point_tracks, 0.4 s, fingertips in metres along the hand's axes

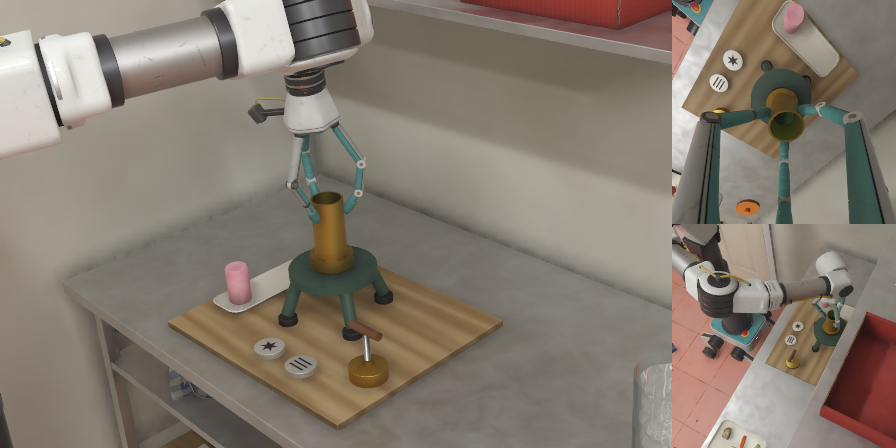R -14 -25 1584, 14 86 50, 60 -47 64, 46, tips 0 -28 199, 27 14 199, -25 15 199. Camera 873, -8 -90 -44
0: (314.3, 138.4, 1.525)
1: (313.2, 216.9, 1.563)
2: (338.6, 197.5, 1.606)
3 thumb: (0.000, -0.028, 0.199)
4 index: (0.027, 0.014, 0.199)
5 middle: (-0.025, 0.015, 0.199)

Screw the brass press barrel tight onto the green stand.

0: (314.2, 138.4, 1.525)
1: (310.4, 208.0, 1.589)
2: (342.1, 205.9, 1.580)
3 thumb: (0.000, -0.014, 0.195)
4 index: (0.004, 0.006, 0.193)
5 middle: (-0.008, 0.003, 0.194)
